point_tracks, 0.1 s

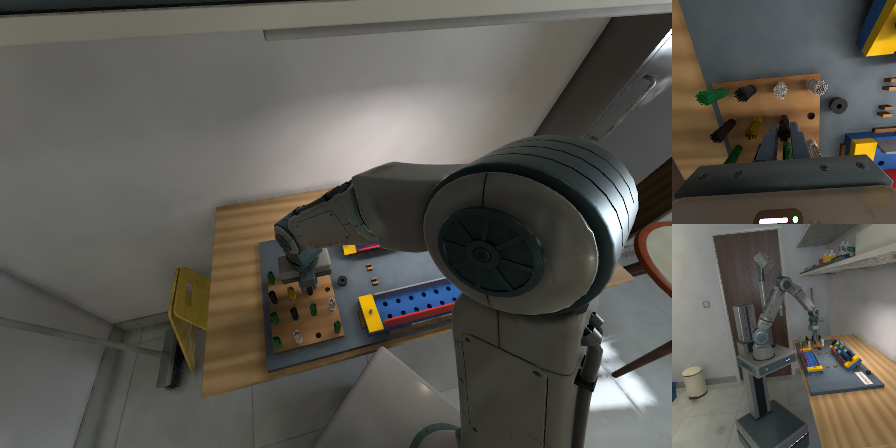R -69 155 635, 0 64 77, 97 -18 15, 16. Base. Head 40 50. Camera 671, 0 -64 -77
0: (302.9, 259.0, 0.543)
1: (300.6, 285.7, 0.633)
2: (314.8, 282.6, 0.638)
base: (0.000, 0.000, 0.000)
head: (0.699, 0.877)

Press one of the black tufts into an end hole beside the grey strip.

0: (311.7, 253.5, 0.528)
1: (311.3, 280.9, 0.619)
2: (319.2, 279.1, 0.622)
